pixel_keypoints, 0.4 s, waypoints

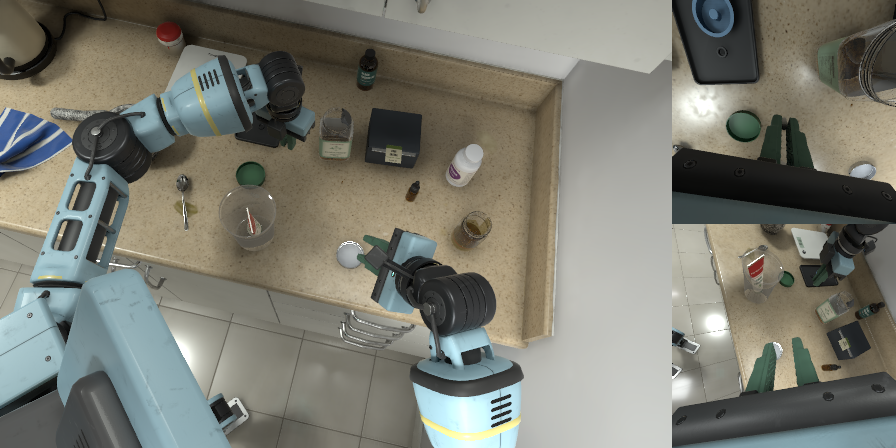R 53 42 730, -46 -26 85, 31 -94 -12, 22. L -105 -180 985, -4 36 93, 89 44 -13, 8. Base. Camera 962, 5 -36 -93

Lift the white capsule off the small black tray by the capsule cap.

R572584647520536595536509598 L476369449480421453473411455 B500500500
